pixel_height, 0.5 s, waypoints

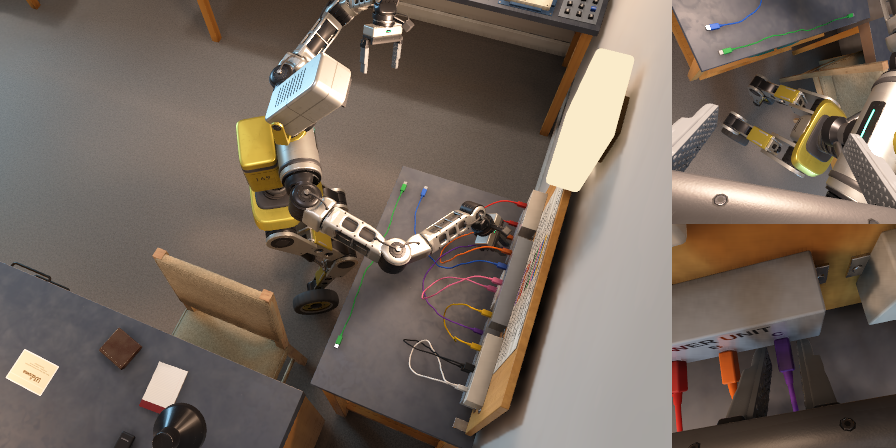R 401 1732 716, 56 80 -24, -39 0 -92, 24. L 25 1358 1158, -12 82 -56, -77 -43 -47, 110. Base. Camera 1823, -7 90 43, 100 8 0

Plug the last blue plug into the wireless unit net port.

R493235126500499500500 L379065464 B500500500
